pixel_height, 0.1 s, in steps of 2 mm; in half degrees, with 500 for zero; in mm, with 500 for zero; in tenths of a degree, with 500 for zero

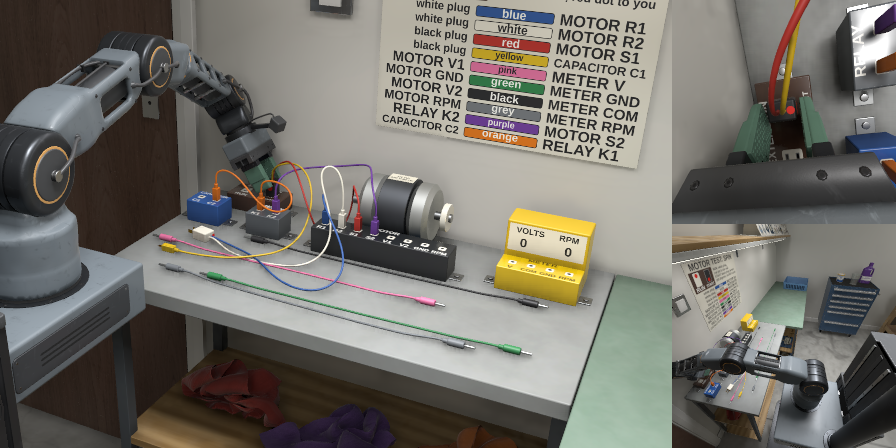R -117 630 1599, 49 85 -21, -41 1 -91, 33. Base. Camera 1492, 1 41 91, 100 -3 0

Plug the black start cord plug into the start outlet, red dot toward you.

R265178433500500501507 B500500500
